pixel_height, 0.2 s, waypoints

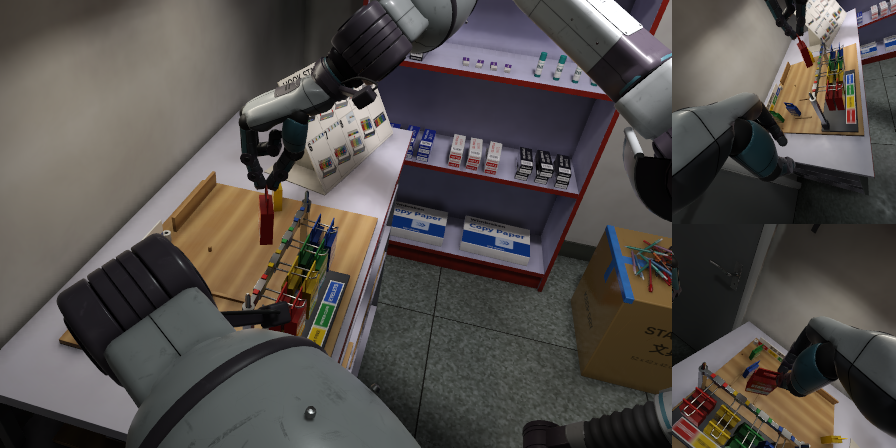R -72 437 681, -10 99 -4, -99 -10 6, 0, tips 22 50 153, 26 67 154, 9 55 79. L -137 504 376, 0 100 0, 34 0 -94, 11, tips 21 -36 153, 23 -81 155, 9 -54 93. Base. Camera 756, 5 60 80, 100 -8 0

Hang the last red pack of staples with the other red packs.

R293196319499514499500t501508498i501492497m500500500 L181367252500500500501t500500500i500500500m500500500 B500500500
